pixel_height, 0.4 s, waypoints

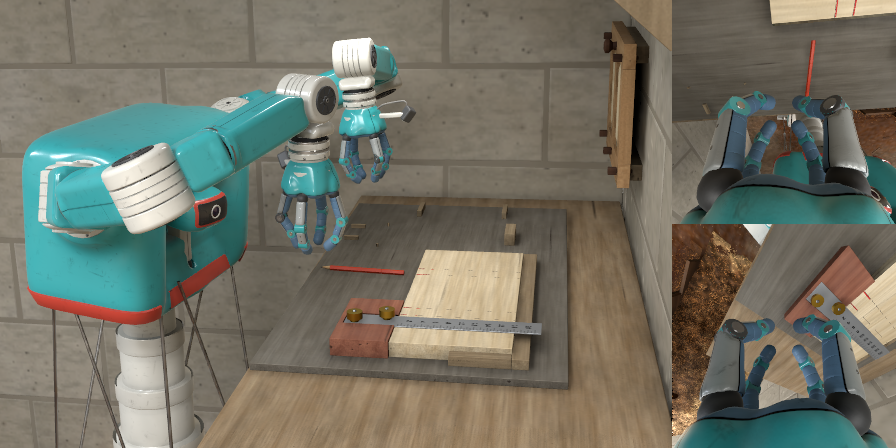R -48 465 1469, 0 100 0, 95 0 -32, 33, tips 0 -23 123, 23 0 123, 0 23 123, -23 0 123. L 46 463 1858, 9 100 -3, 48 -7 -87, 30, tips 0 22 123, 22 0 123, 0 -22 123, -22 0 123. Base. Camera 645, -1 29 96, 100 3 0

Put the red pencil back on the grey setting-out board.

done
